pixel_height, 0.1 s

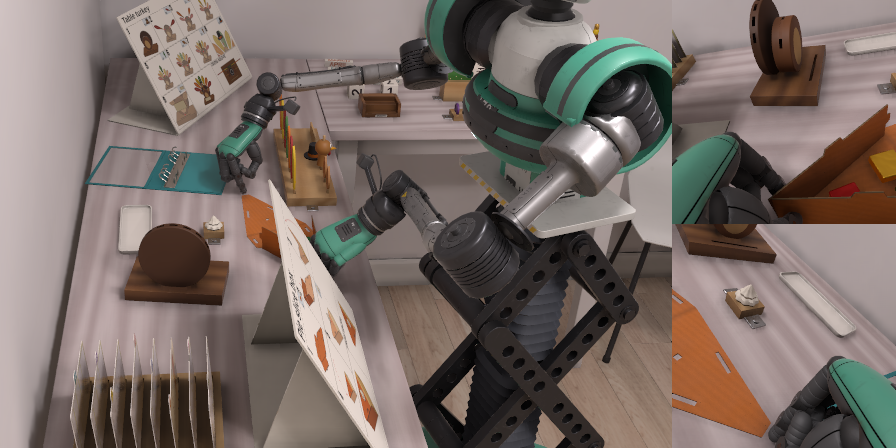R -144 965 1827, 13 98 -17, -77 -1 -64, 0, tips 21 44 80, 17 48 124, 6 44 75, -10 40 66, -23 39 60. L 27 948 1508, -19 92 35, 87 -1 50, 0, tips 16 -38 123, 16 -60 125, 7 -45 63, -10 -43 56, -22 -42 51. Base. Camera 978, 3 50 87, 100 -5 0

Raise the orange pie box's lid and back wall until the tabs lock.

R243189012500500500500t500500500i500501500m500499500r500500500l500500500 L321265027500500500500t501481492i503520492m500500500r500500500l500500500 B500500500
